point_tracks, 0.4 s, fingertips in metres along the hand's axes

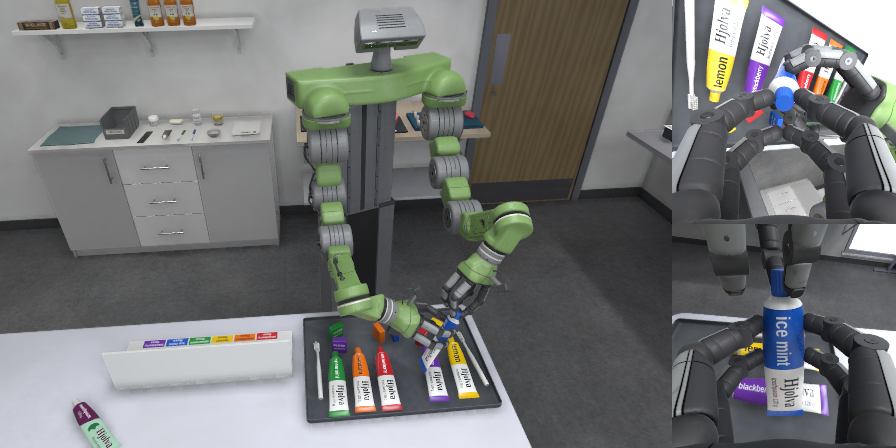R 265 261 1150, 90 34 28, 11 43 -90, 29, tips 18 -23 146, 18 22 146, -18 25 146, -18 -26 146. L 287 204 1143, -43 83 35, -81 -18 -56, 15, tips 20 15 147, 18 -16 147, -18 -8 144, -18 6 144. Base. Camera 1005, -1 -84 -55
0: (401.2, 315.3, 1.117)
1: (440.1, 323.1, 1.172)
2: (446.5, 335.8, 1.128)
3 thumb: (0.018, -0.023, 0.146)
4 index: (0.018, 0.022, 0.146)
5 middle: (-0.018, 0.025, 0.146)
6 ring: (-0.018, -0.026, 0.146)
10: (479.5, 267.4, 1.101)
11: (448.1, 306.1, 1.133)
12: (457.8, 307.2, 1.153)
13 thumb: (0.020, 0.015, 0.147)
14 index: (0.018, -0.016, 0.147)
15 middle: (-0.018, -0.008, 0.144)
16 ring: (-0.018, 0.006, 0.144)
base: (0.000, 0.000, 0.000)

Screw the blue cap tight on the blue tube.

0: (401.6, 315.5, 1.115)
1: (441.1, 325.1, 1.165)
2: (445.7, 334.1, 1.134)
3 thumb: (0.018, -0.012, 0.142)
4 index: (0.018, 0.008, 0.141)
5 middle: (-0.018, 0.007, 0.141)
6 ring: (-0.018, -0.009, 0.140)
10: (479.5, 267.3, 1.101)
11: (446.3, 305.8, 1.130)
12: (459.3, 307.4, 1.157)
13 thumb: (0.019, 0.022, 0.146)
14 index: (0.018, -0.023, 0.146)
15 middle: (-0.018, -0.017, 0.145)
16 ring: (-0.018, 0.018, 0.145)
